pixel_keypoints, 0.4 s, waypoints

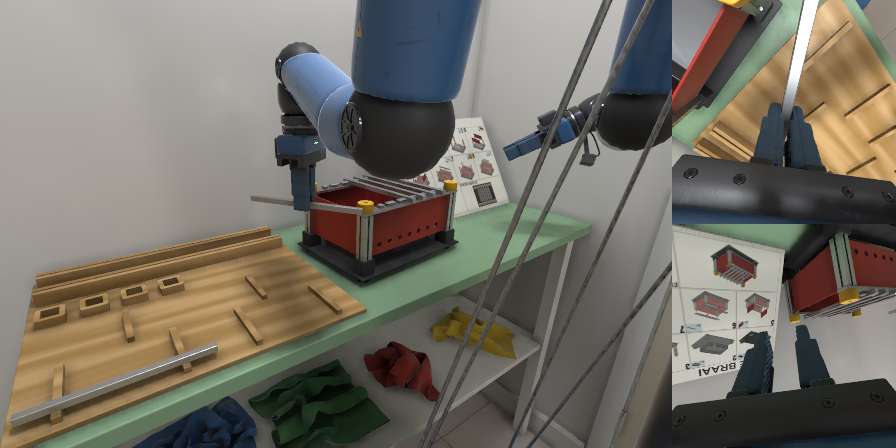R 414 -170 868, -81 38 45, -33 33 -88, 26. L -58 -39 660, 0 94 35, -36 32 -87, 9. Base. Camera 362, 0 -94 -35

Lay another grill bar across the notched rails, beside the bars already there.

R727354500 L511347625508439628514436608
